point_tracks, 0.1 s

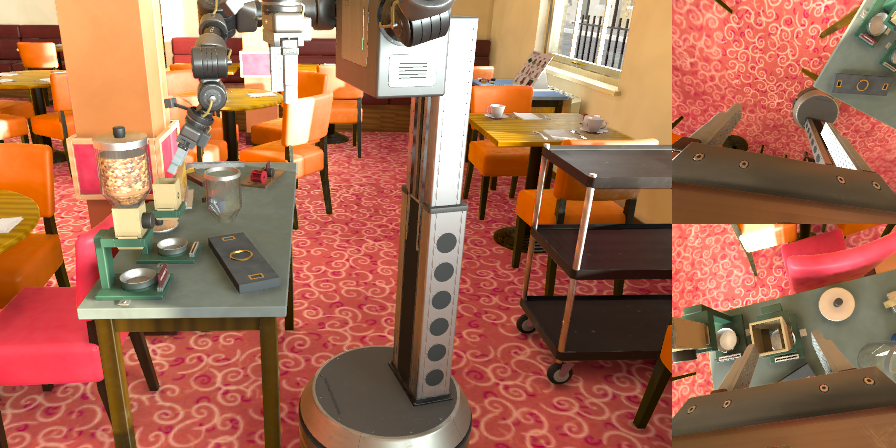R -415 -155 1507, -51 81 29, -5 -37 93, 74. L -87 -223 964, -1 93 37, -27 -36 89, 110. Base. Camera 668, 1 -93 -37
0: (195.3, 123.6, 1.472)
1: (171.0, 168.4, 1.464)
2: (178.6, 158.6, 1.551)
10: (280.7, 11.5, 0.919)
11: (275.5, 82.7, 1.022)
12: (290.2, 95.0, 0.906)
base: (0.000, 0.000, 0.000)

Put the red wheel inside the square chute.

0: (205.3, 118.8, 1.524)
1: (182.0, 162.0, 1.514)
2: (189.5, 153.6, 1.602)
10: (280.3, 11.0, 0.921)
11: (275.2, 82.2, 1.023)
12: (289.8, 94.3, 0.907)
